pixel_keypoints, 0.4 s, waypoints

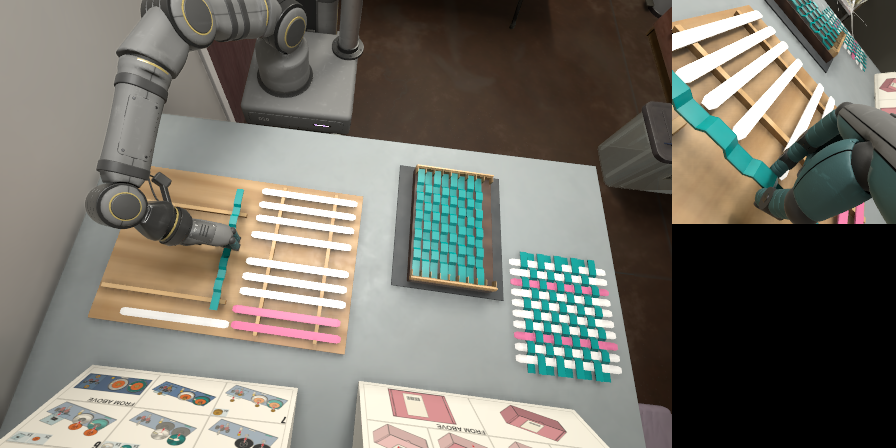R -217 39 646, -4 33 94, 99 15 -1, 5, tips 12 26 104, 13 51 105, 5 37 61. Base. Camera 690, 5 -33 -94

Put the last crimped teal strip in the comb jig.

R372498500386526500396529500t500502499i500498499m500500500 B499526500
